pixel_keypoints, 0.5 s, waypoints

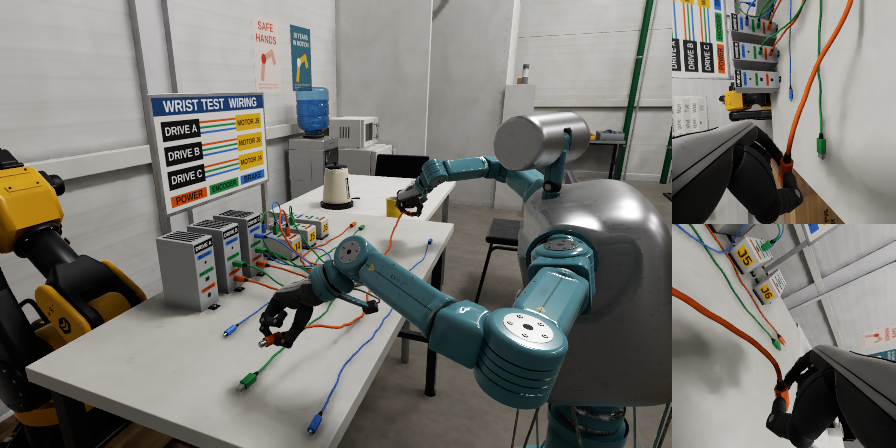R 267 -32 1534, 20 77 60, -76 -26 59, 5, tips 18 32 107, 19 60 109, 6 44 63. L -119 209 751, -51 83 -22, 65 21 -73, 5, tips 20 -32 107, 18 -60 108, 6 -44 64. Base. Camera 530, -2 -95 -30

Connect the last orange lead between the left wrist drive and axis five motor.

R572429492575475488571474484t502518490i503482488m500500500 L486572477452663488446655485t500482490i504518489m500500500 B501500500
